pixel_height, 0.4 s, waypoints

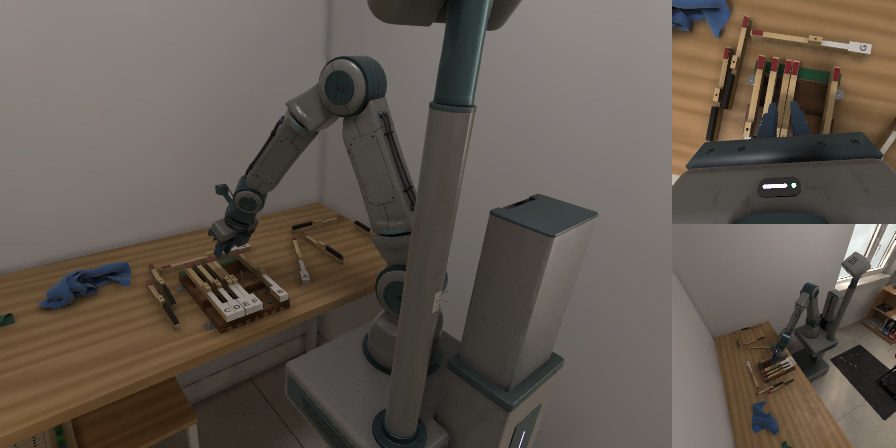R -266 527 965, -42 85 32, 61 0 79, 18. Base. Camera 649, 2 41 91, 100 -5 0

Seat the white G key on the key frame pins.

R216238125500447502500 B500500500
